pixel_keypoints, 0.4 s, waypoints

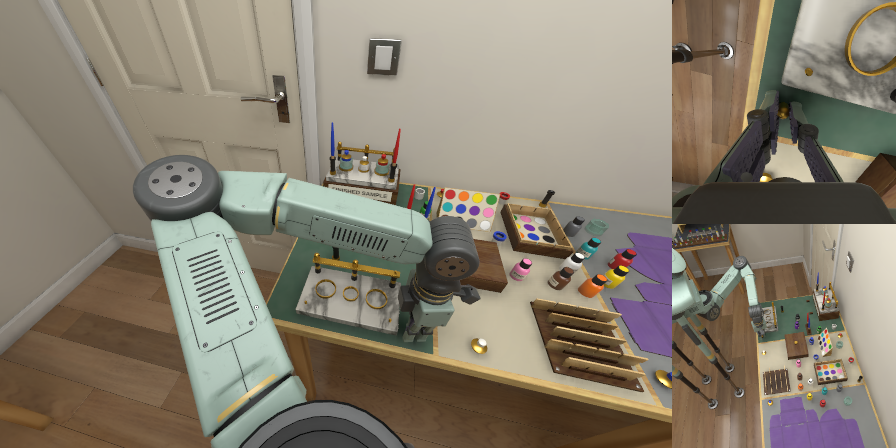R 158 215 543, 0 74 68, -3 -67 74, 11. Base. Camera 547, 0 -73 -68

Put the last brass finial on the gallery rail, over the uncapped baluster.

R592580457579642470576628456 B500500500
